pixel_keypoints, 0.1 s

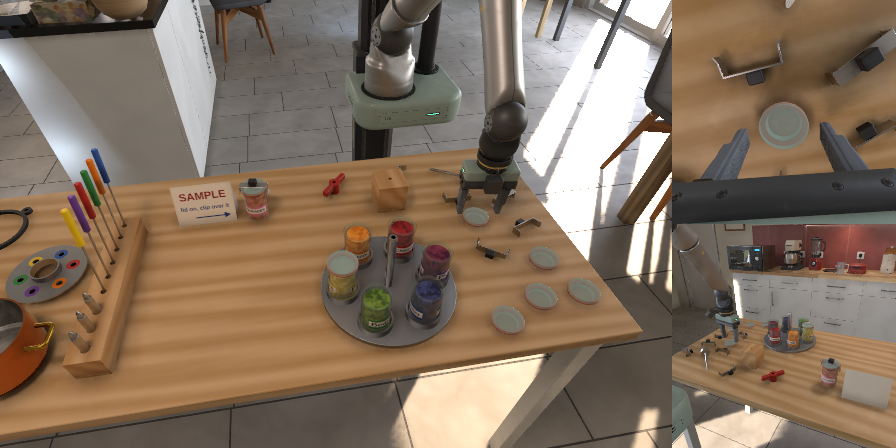R 329 -38 924, 2 71 70, 100 0 -3, 75. Base. Camera 667, -2 -71 -70

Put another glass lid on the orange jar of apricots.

R652419512619481511659481511 B500500500
